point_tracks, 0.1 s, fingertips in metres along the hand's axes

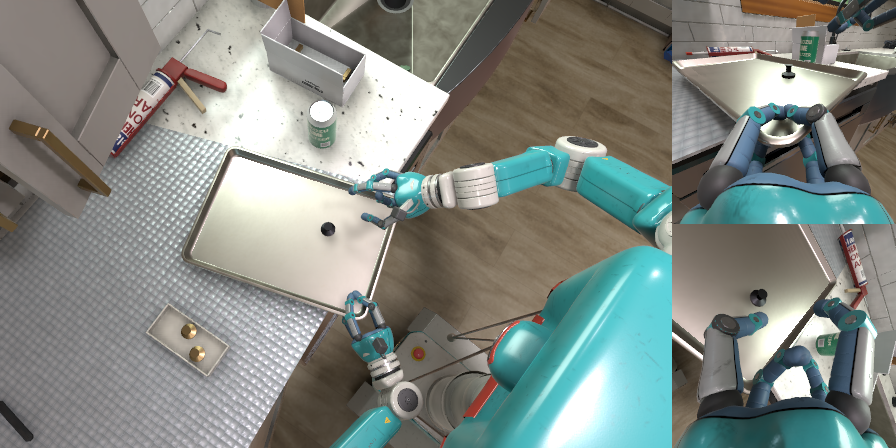R 63 -45 1009, -80 9 59, 13 -94 31, 50, tips 0 -32 123, 48 0 123, 0 31 124, 17 0 84. L 35 146 1041, -40 -88 24, 66 -46 -60, 7, tips 0 7 122, 3 0 121, 0 -13 122, -14 0 122. Camera 1063, 1 -31 -95
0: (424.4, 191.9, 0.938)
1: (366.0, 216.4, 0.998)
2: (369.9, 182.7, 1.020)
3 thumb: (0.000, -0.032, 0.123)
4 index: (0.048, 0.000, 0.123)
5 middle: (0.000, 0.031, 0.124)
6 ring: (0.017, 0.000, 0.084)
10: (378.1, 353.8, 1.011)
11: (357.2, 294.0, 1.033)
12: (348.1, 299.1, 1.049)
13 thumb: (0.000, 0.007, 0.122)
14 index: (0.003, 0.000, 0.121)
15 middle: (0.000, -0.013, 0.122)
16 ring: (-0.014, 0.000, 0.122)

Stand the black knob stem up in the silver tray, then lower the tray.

0: (449.0, 176.9, 0.935)
1: (388.9, 202.5, 0.995)
2: (392.4, 168.8, 1.017)
5 middle: (0.000, 0.031, 0.123)
10: (377.3, 354.5, 1.026)
11: (355.8, 296.1, 1.045)
12: (348.9, 299.6, 1.057)
13 thumb: (0.000, -0.018, 0.102)
14 index: (-0.028, 0.000, 0.091)
15 middle: (0.000, 0.021, 0.094)
16 ring: (0.020, 0.000, 0.094)
